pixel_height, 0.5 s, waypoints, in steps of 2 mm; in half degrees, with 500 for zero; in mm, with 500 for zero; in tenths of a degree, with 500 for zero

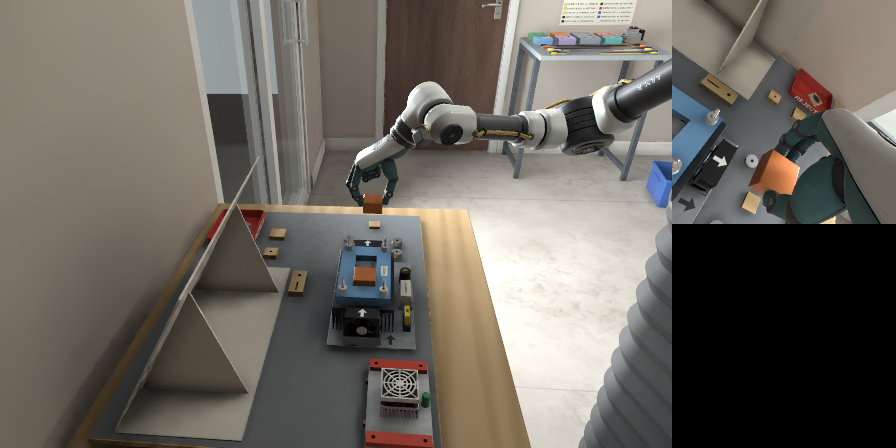R 67 489 905, 0 100 0, -100 0 10, 34, tips 15 24 124, 24 72 125, 6 72 125, -10 43 56, -22 41 51. Base. Camera 1466, -1 52 85, 100 2 0

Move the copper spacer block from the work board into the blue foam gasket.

R365228489500500500485t504537485i498479494m499480493r500500500l500500500 B500500500
